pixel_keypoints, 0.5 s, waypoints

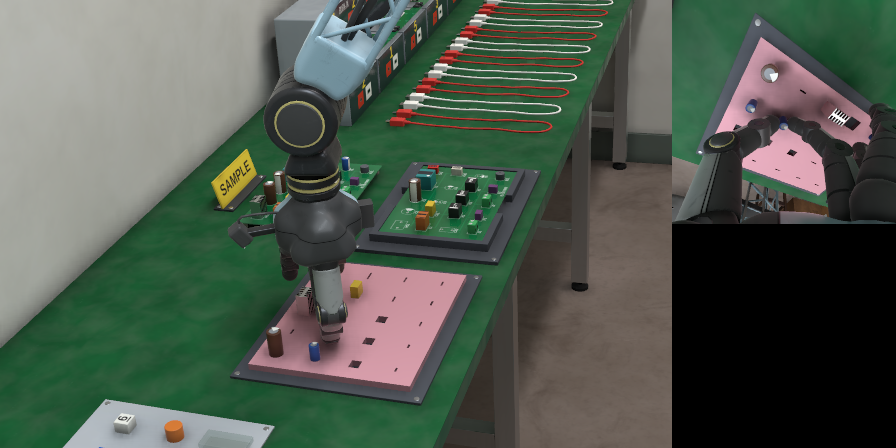R -10 114 1352, 8 86 50, -17 -48 86, 9, tips 0 -18 176, 30 113 166, 0 14 178, -30 112 167. Camera 736, -9 -89 -45

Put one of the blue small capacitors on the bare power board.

R481475492491612495488598490t500502499i500498501m500495498r500500500
